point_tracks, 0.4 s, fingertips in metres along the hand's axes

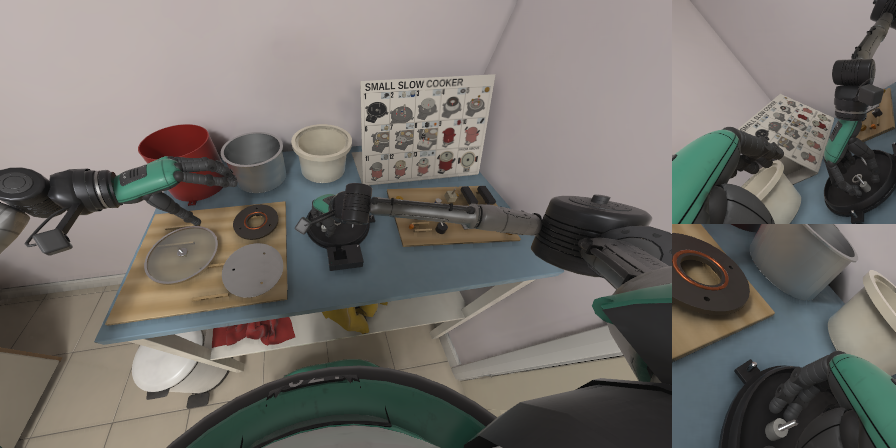R -32 8 615, -3 58 81, -48 -72 50, 28, tips 15 25 123, 24 67 126, 7 68 125, -10 41 60, -21 39 55. L -245 -45 443, 51 28 81, -72 66 22, 96, tips 15 12 123, 21 -106 124, 4 -106 125, -13 -107 122, -28 -104 102. Base. Head -9 48. Camera 514, 1 -62 -79
0: (323.1, 196.2, 0.518)
1: (327.5, 232.5, 0.604)
2: (319.6, 219.8, 0.627)
3 thumb: (0.015, 0.025, 0.123)
4 index: (0.024, 0.067, 0.126)
5 middle: (0.007, 0.068, 0.125)
6 ring: (-0.010, 0.041, 0.060)
7 little: (-0.021, 0.039, 0.055)
10: (136.5, 171.7, 0.345)
11: (194.1, 219.7, 0.455)
12: (229.2, 179.5, 0.430)
13 thumb: (0.015, 0.012, 0.123)
14 index: (0.021, -0.106, 0.124)
15 middle: (0.004, -0.106, 0.125)
16 ring: (-0.013, -0.107, 0.122)
17 little: (-0.028, -0.104, 0.102)
base: (0.000, 0.000, 0.000)
head: (-0.158, 0.846)

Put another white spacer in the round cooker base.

0: (323.1, 192.9, 0.510)
1: (328.1, 230.8, 0.594)
2: (319.2, 216.6, 0.621)
3 thumb: (0.015, 0.020, 0.124)
4 index: (0.023, 0.068, 0.126)
6 ring: (-0.010, 0.040, 0.065)
7 little: (-0.021, 0.039, 0.059)
10: (136.6, 171.6, 0.345)
11: (194.2, 219.7, 0.455)
12: (229.3, 179.5, 0.430)
